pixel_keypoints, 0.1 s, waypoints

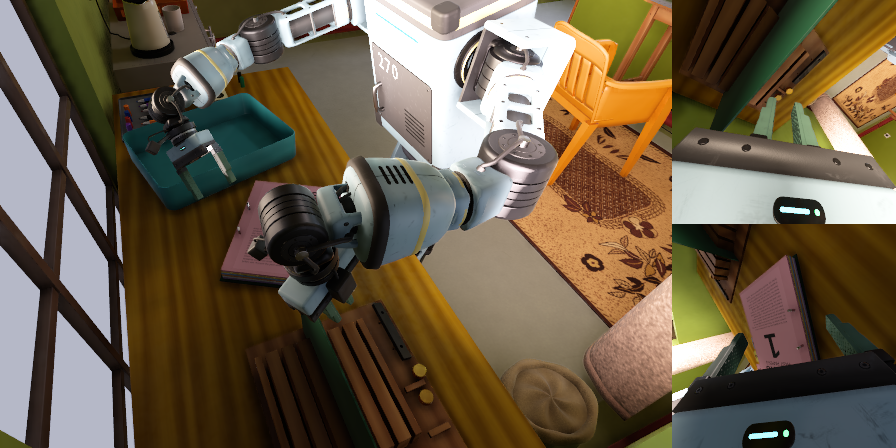R -293 -90 981, 45 87 22, -81 29 52, 110. L 5 124 622, 26 59 77, 57 -73 37, 23. Base. Camera 813, 2 -68 -73

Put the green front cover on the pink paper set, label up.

R351374500396427500360455500 L475554504509619480489648480 B500500500
